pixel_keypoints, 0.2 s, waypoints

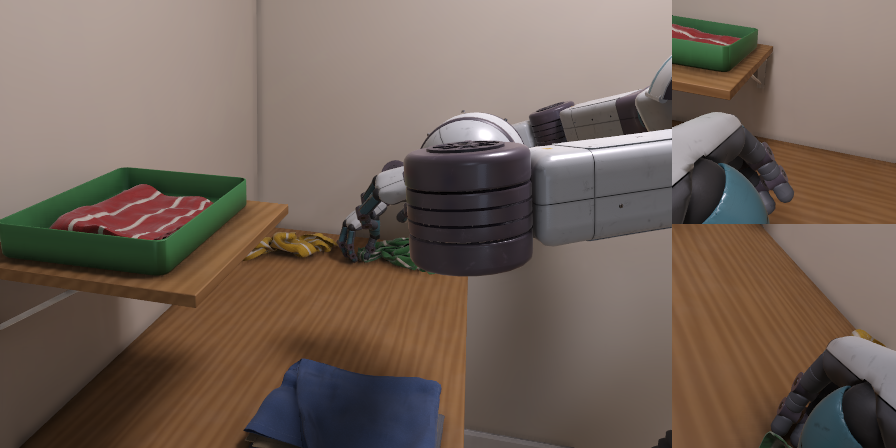R 68 89 1699, -5 94 34, -93 8 -36, 20, tips 21 37 153, 30 77 155, 6 77 154. L 100 -17 1133, -15 54 83, 98 -3 20, 40, tips 21 -28 153, 30 -88 154, 6 -88 155. Base. Camera 669, 4 -94 -33

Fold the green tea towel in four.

R526486501528543500518545502t500503500i500495500m500495500 L565431500563485500536487501t500500500i500501500m500500500 B500500500
